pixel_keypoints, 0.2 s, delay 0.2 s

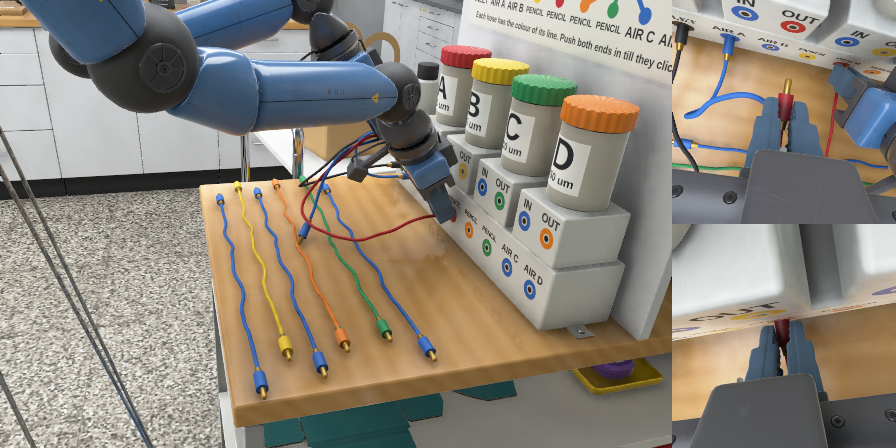R 162 -22 858, 41 65 64, 26 58 -77, 11. L 73 -151 880, 51 75 42, 28 32 -91, 11. Base. Camera 415, 5 -89 -46

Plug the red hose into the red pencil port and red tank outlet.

R578389499599462506612488492 L507255500548357505543354494 B500500500
